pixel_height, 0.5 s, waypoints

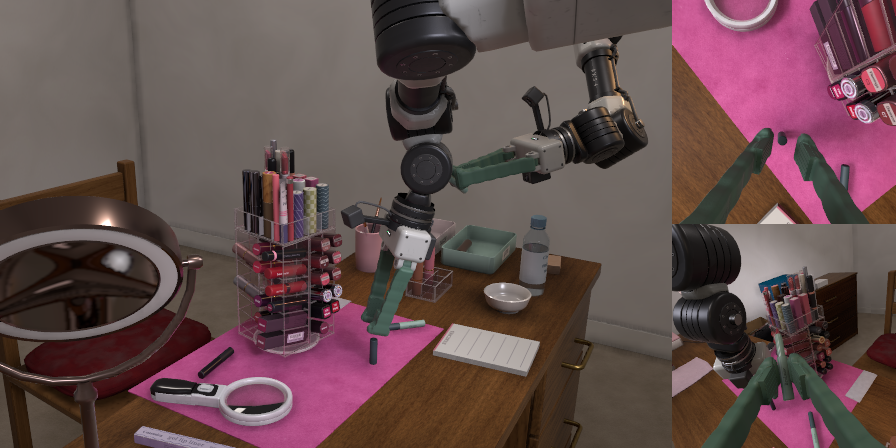R 202 313 1137, -94 22 -28, -27 8 96, 10. L 67 505 1008, -27 96 -5, -19 0 98, 24. Camera 580, 0 33 94, 100 -1 0

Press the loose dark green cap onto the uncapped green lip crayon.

R459175268500500500490 L374323068500500500500
